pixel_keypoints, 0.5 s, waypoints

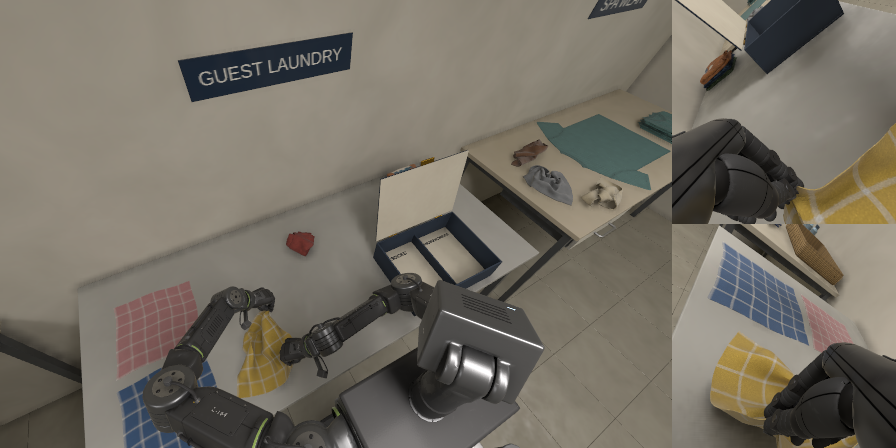R -139 426 946, -11 63 77, -99 -7 -9, 0, tips 13 34 106, 18 42 106, 4 39 106, -10 38 102, -24 40 92. L -232 293 1048, 0 64 77, -77 49 -41, 0, tips 12 -44 102, 19 -44 106, 3 -41 105, -11 -38 102, -23 -40 92. Base. Camera 1116, 5 -64 -77

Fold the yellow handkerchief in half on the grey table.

R459664445459686448452687445t501515494i499492497m500496498r500501500l500501500 L420571460426600466434593468t508465472i495529482m502512492r500500500l500500500 B500500500
